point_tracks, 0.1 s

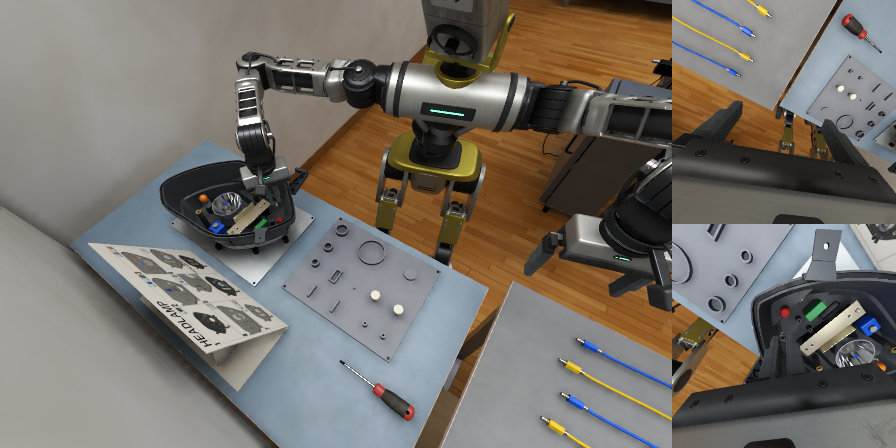R -169 -69 853, 6 56 82, -94 31 -14, 8. L 369 84 485, 6 56 82, -94 -23 23, 110. Base. Camera 836, -7 -57 -82
0: (262.1, 166.5, 0.754)
1: (278.3, 196.1, 0.855)
2: (268.4, 199.2, 0.851)
10: (626.1, 235.7, 0.386)
11: (526.5, 265.6, 0.500)
12: (620.1, 288.2, 0.470)
base: (0.000, 0.000, 0.000)

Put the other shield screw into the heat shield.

0: (250.2, 159.8, 0.796)
1: (265.7, 188.8, 0.897)
2: (259.1, 191.3, 0.894)
10: (625.9, 235.5, 0.386)
11: (526.4, 265.5, 0.500)
12: (620.0, 288.1, 0.470)
